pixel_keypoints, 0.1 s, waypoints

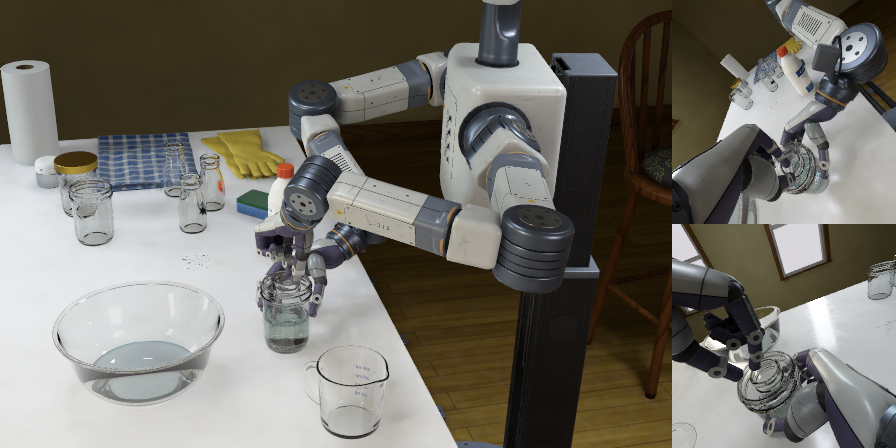R -79 137 1601, -21 86 -46, -97 -12 21, 71, tips 15 5 125, 21 92 125, 4 91 125, -13 86 122, -27 86 109. L -71 78 1548, -2 90 44, 48 39 -79, 1, tips 15 -35 124, 16 -58 125, 6 -44 74, -10 -40 67, -22 -39 60. Base. Camera 900, 1 -90 -44

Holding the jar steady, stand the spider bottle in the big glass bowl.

R467525500474623501431614499t502539493i499477499m501487499r500495500l500499500 L455483504457585505454578503t500500500i499500500m500500500r500500500l500500500 B500500500
